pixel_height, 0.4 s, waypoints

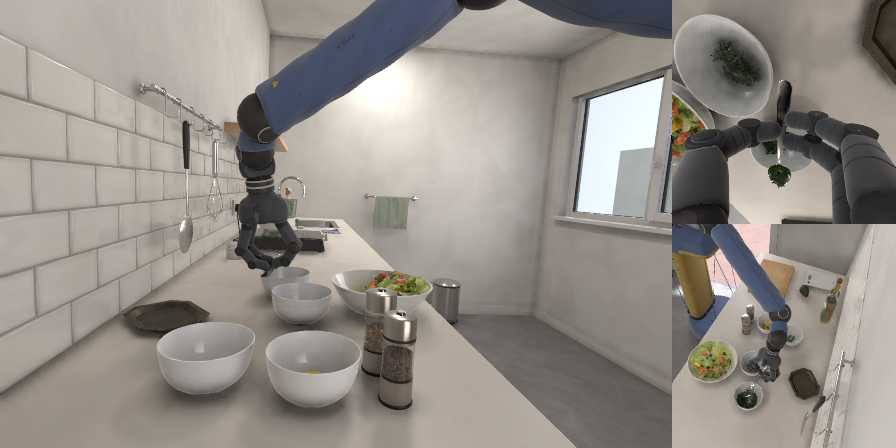R -140 188 806, 12 97 21, -98 8 17, 1, tips 0 -15 159, 15 10 160, -15 8 160. Camera 291, 1 10 99, 100 -5 0

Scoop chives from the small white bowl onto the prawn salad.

R270265103500500500499t500502498i500497499m500496497
